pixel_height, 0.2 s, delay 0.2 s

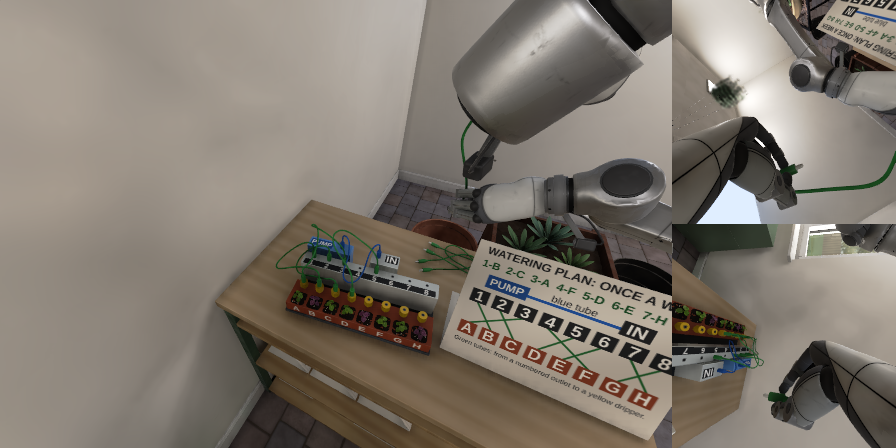R 257 358 446, -25 57 78, -96 -4 -28, 5, tips 16 36 134, 17 68 135, 7 47 80, -11 43 72. L 255 91 389, 10 14 99, -99 0 10, 0, tips 18 -39 122, 20 -61 123, 7 -49 67, -11 -47 60. Base. Head 7 42. Camera 716, 0 67 74, 100 0 0

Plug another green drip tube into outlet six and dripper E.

R460206357500500500495t500503500i500497500m500499500r500501500 L537070625500500500501t501487495i501511494m500500500r500500500 B500500500
